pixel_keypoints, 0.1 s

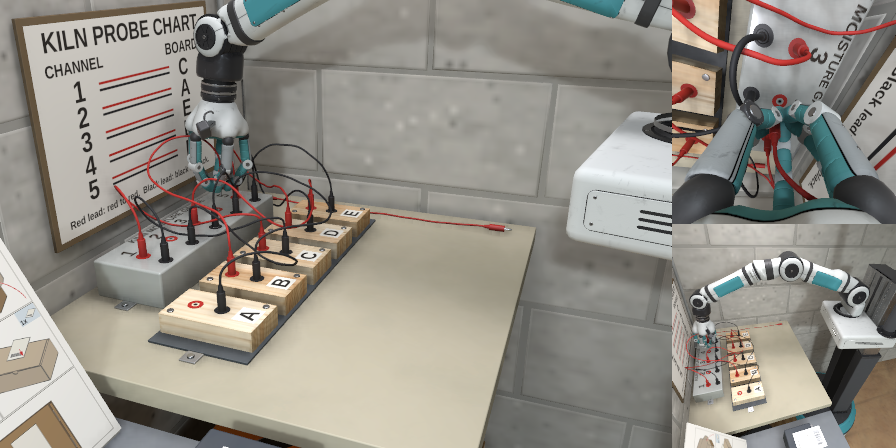R -214 -71 1133, -11 93 35, -54 -35 76, 1, tips 0 -9 145, 8 -3 144, 5 7 144, -5 6 145, -21 -6 144. Base. Camera 468, 0 -93 -38

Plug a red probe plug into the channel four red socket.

R379343500381448497374439504t500517488i478508483m486481483r515480482l522507487 B500500500
